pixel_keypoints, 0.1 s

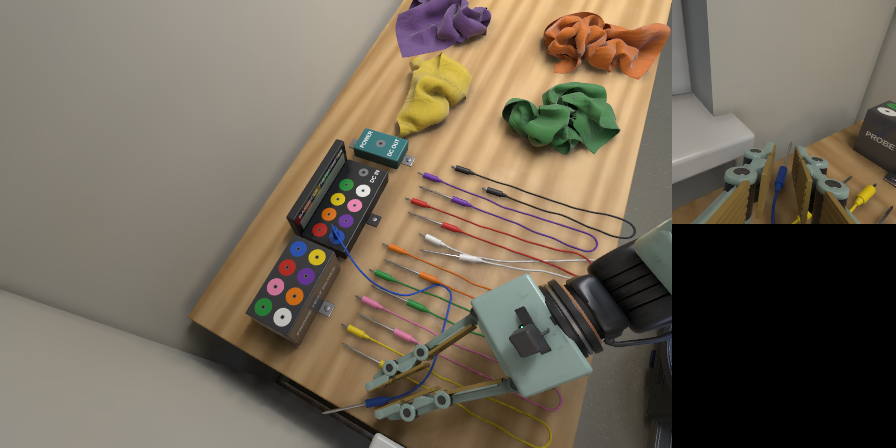R 74 238 509, -80 51 32, -32 -81 50, 22. Base. Camera 615, -14 -48 -87

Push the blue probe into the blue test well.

R624711513553779516542732515 B500500500
